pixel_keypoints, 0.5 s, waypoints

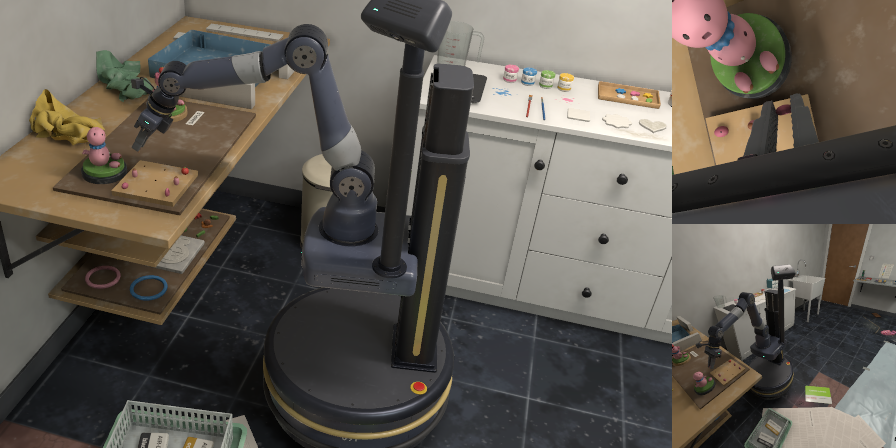R -514 -210 2002, -53 66 53, 21 -50 84, 17. Base. Camera 1095, 5 -82 -57

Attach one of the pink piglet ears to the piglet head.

R304280511281341492285339491 B500500500
